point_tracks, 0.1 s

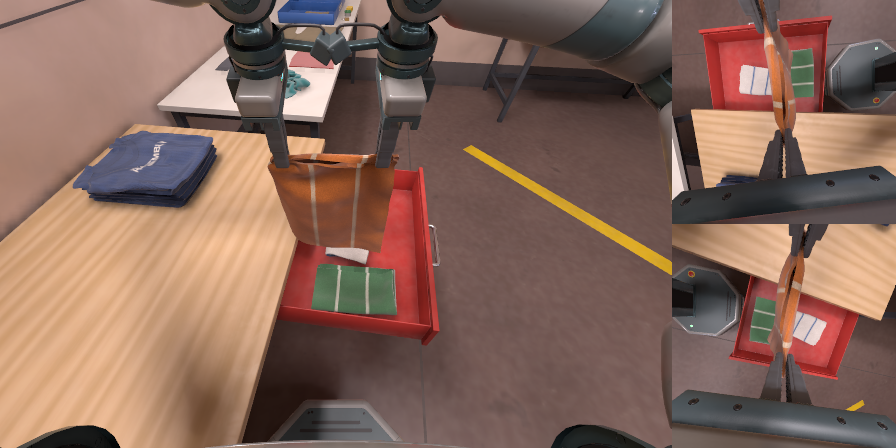R 84 -120 490, 0 50 87, 0 -87 50, 7. L -97 -119 490, -1 50 87, 1 87 -50, 5. Base. Head 0 50. Camera 1433, 0 -64 -77
0: (393.8, 96.7, 0.386)
1: (382.3, 162.4, 0.483)
2: (381.0, 151.0, 0.497)
10: (267.4, 97.3, 0.386)
11: (280.5, 162.5, 0.484)
12: (281.8, 151.9, 0.497)
base: (0.000, 0.000, 0.000)
head: (-0.001, 0.874)

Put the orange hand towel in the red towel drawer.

0: (393.3, 96.6, 0.386)
1: (382.0, 161.6, 0.484)
2: (380.9, 151.5, 0.497)
10: (266.9, 97.3, 0.387)
11: (280.3, 161.3, 0.486)
12: (281.4, 153.0, 0.496)
base: (0.000, -0.001, -0.062)
